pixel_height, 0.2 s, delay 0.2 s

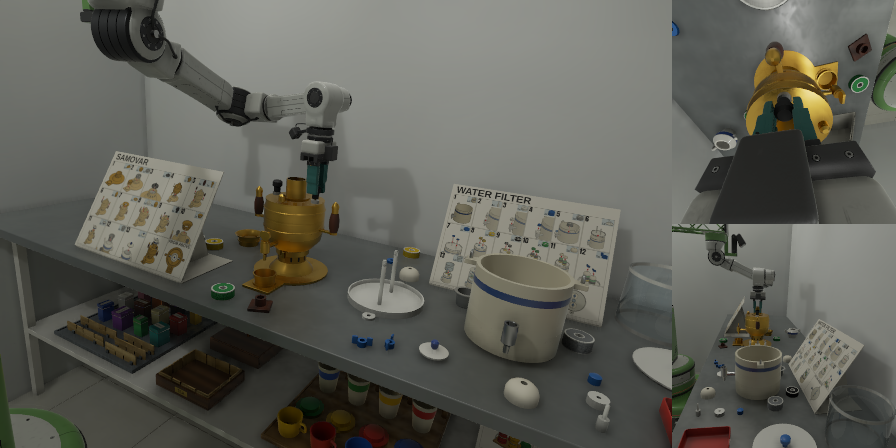R -32 222 1063, 0 100 0, -48 0 -88, 26. Base. Camera 469, 2 28 96, 100 -9 0

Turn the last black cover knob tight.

R315188245500582500474 B500500500
